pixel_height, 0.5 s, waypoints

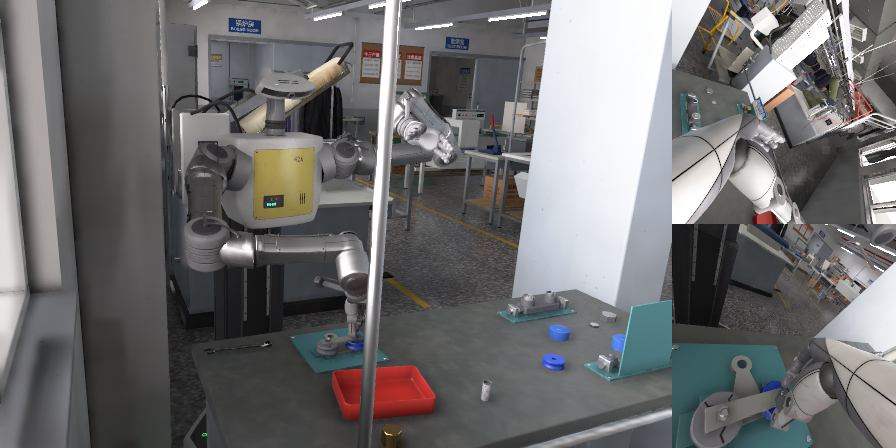R 79 627 1291, -2 100 -1, 35 1 94, 4, tips 17 37 123, 19 66 123, 7 48 68, -11 46 60. L 263 155 1503, -17 15 -97, -94 -31 11, 104, tips 9 10 133, 25 -112 135, 7 -113 135, -11 -113 131. Camera 678, 1 25 97, 100 -4 0

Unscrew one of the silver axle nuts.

R355332051499633498501t500499500i500500500m500498511r500497510 L429142523500500500500
